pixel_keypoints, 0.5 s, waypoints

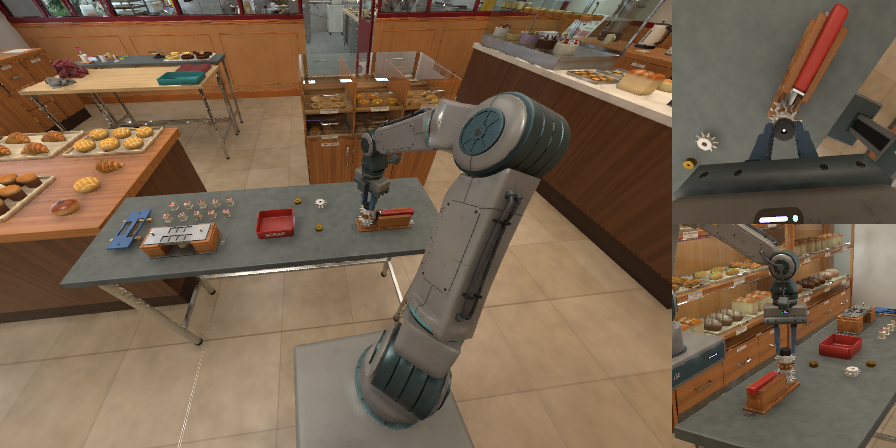R 111 -70 770, 0 67 74, 61 59 -54, 29. Base. Camera 637, 0 -67 -74

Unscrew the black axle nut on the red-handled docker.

R535426500528470482534468518 B500500500
